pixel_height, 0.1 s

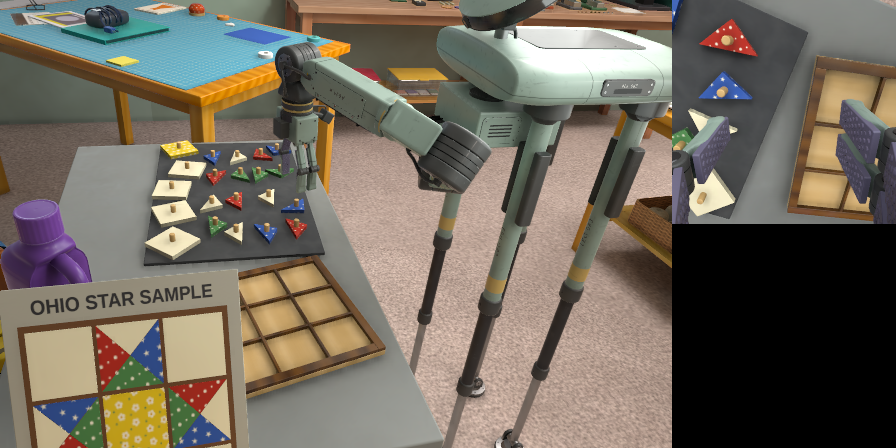R -49 540 1043, 1 100 0, 56 -1 -83, 78. Base. Camera 750, 4 53 85, 100 -7 0

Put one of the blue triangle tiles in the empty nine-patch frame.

R288185176500483501465 B500500500
